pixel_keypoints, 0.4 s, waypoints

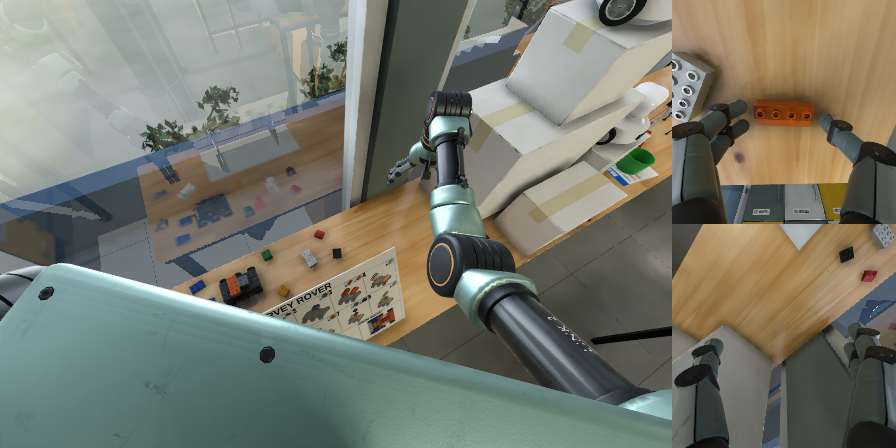R 221 -110 743, 0 49 87, -97 -21 12, 126, tips 0 -75 146, 12 74 147, -12 74 147. L -304 436 788, 0 49 87, 39 80 -45, 75, tips 0 47 145, 12 -46 147, -12 -46 147. Base. Camera 928, 0 -49 -87

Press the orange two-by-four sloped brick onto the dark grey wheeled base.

R592392500606446500553431500 L380722512399745515393701507t500493500i500508500m500508500 B500500500
